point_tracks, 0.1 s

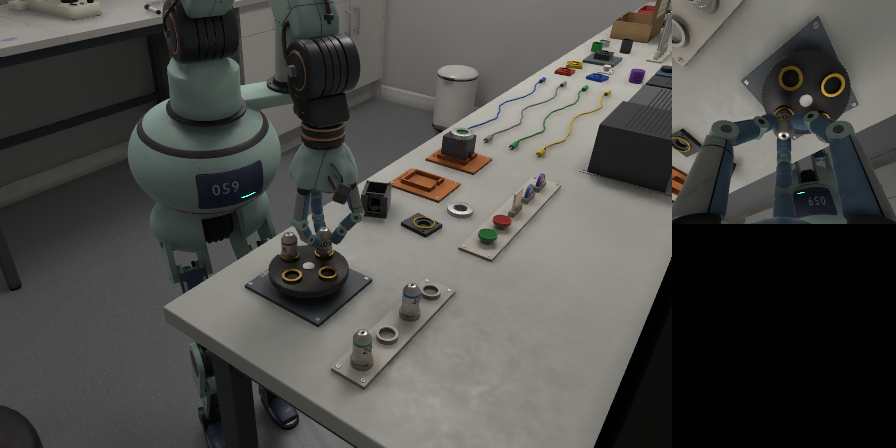R -18 15 840, 0 85 53, -97 -13 20, 19, tips 0 -18 146, 15 8 146, -16 9 146. Base. Camera 529, 0 -85 -53
0: (322.4, 159.9, 0.777)
1: (335.7, 234.5, 0.837)
2: (310.4, 231.0, 0.844)
3: (0.000, -0.018, 0.146)
4: (0.015, 0.008, 0.146)
5: (-0.016, 0.009, 0.146)
base: (0.000, 0.000, 0.000)

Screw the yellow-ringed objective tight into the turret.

0: (322.7, 159.0, 0.778)
1: (329.3, 235.0, 0.833)
2: (316.9, 229.4, 0.846)
3: (0.000, -0.007, 0.141)
4: (0.000, 0.001, 0.138)
5: (-0.002, 0.000, 0.138)
